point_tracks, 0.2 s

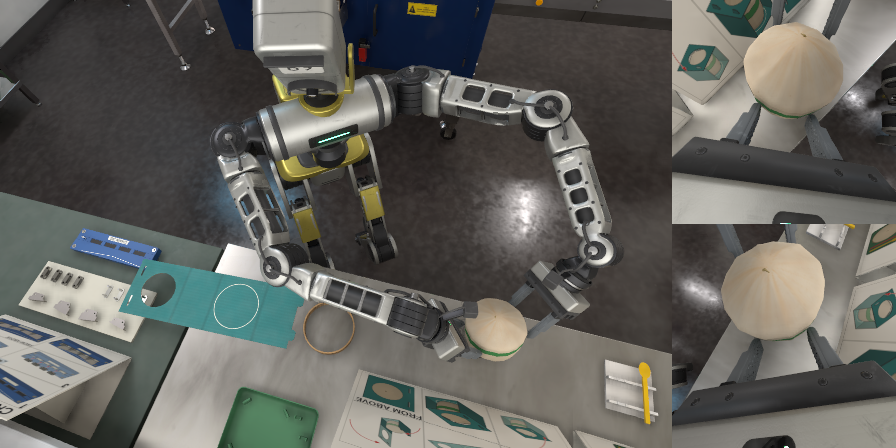R 277 244 792, 71 37 60, 25 66 -71, 62. L 397 203 798, -46 74 50, -27 -65 71, 62. Base. Camera 1711, -8 -47 -88
0: (434.2, 325.9, 0.721)
1: (456.0, 321.2, 0.822)
2: (475.3, 355.1, 0.763)
10: (563.3, 280.8, 0.738)
11: (509.0, 302.2, 0.827)
12: (533.0, 334.2, 0.769)
base: (0.000, 0.000, 0.000)

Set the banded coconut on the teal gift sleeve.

0: (438.1, 322.2, 0.719)
1: (461.6, 317.5, 0.817)
2: (480.9, 350.4, 0.760)
10: (558.0, 282.3, 0.737)
11: (503.3, 302.8, 0.825)
12: (525.3, 334.4, 0.768)
base: (-0.005, 0.000, -0.024)
